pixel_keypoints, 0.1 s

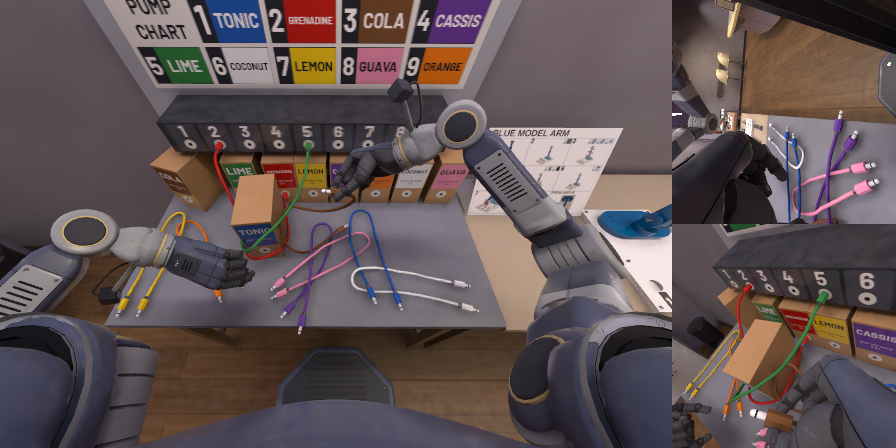R 2 -64 464, -66 74 15, -37 -49 79, 4, tips 16 33 124, 16 59 125, 7 45 63, -10 43 56, -22 41 51. L -207 94 499, 35 5 93, -82 -47 34, 26, tips 15 -18 124, 15 -75 125, 6 -44 74, -10 -41 66, -21 -39 59. Base. Head 0 55. Camera 1446, 0 -57 -82

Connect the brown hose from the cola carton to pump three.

R541382500501454506498449495t503518494i503482493m500500500r500500500l501499501 L352575500399555498411570502t500500500i500500500m500500499r500500500l501500500 B500500500 E500499
